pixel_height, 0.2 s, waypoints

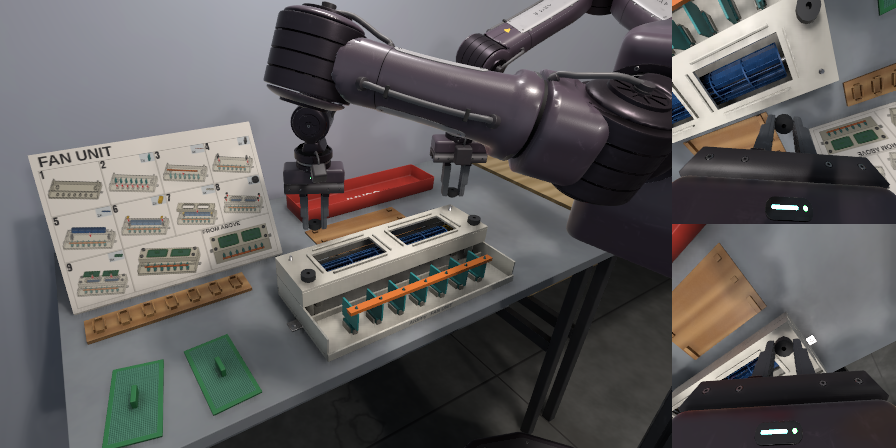R 261 440 900, 0 100 0, 100 0 0, 25. L -39 449 771, 0 100 0, -100 0 -6, 25. Base. Camera 569, 0 51 86, 100 -1 0

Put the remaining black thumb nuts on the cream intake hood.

R451194118500494500475 L304226125500453500476 B500500500
